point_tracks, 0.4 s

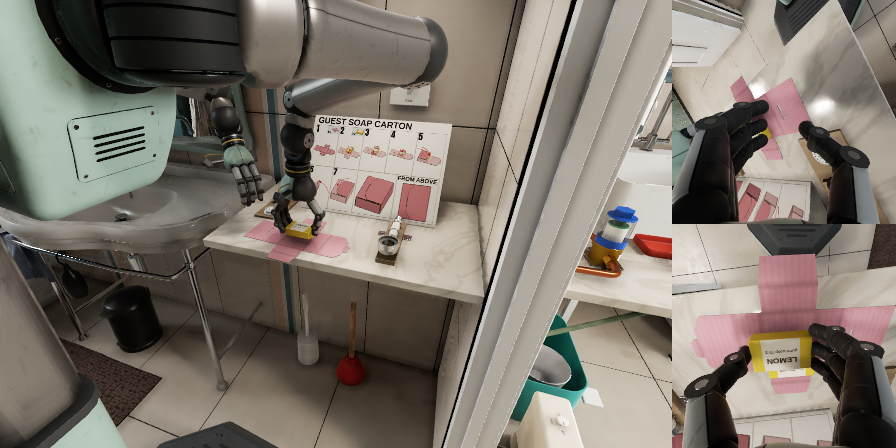R -97 6 851, -4 87 50, -93 -21 29, 65, tips 0 -45 145, 23 36 147, 0 38 147, -23 37 147. L -241 -71 908, 28 96 1, -44 12 89, 36, tips 0 26 145, 23 -26 146, 0 -27 146, -23 -26 146. Base. Camera 1326, 0 -87 -49
0: (297.3, 182.8, 0.791)
1: (312.9, 228.9, 0.838)
2: (283.6, 221.9, 0.863)
3: (0.000, -0.045, 0.145)
4: (0.023, 0.036, 0.147)
5: (0.000, 0.038, 0.147)
6: (-0.023, 0.037, 0.147)
10: (236.3, 156.4, 0.907)
11: (246.6, 199.5, 0.932)
12: (250.6, 195.7, 0.883)
13: (0.000, 0.026, 0.145)
14: (0.023, -0.026, 0.146)
15: (0.000, -0.027, 0.146)
16: (-0.023, -0.026, 0.146)
base: (0.000, 0.000, 0.000)

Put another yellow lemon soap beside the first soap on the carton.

0: (294.7, 183.9, 0.794)
1: (307.9, 229.1, 0.843)
2: (283.7, 223.2, 0.864)
3: (0.000, -0.034, 0.144)
4: (0.023, 0.031, 0.145)
5: (0.000, 0.031, 0.146)
6: (-0.023, 0.031, 0.146)
10: (225.7, 156.6, 0.903)
11: (243.1, 197.7, 0.930)
12: (250.6, 192.3, 0.898)
13: (0.000, 0.023, 0.145)
14: (0.023, -0.021, 0.146)
15: (0.000, -0.021, 0.146)
16: (-0.023, -0.020, 0.146)
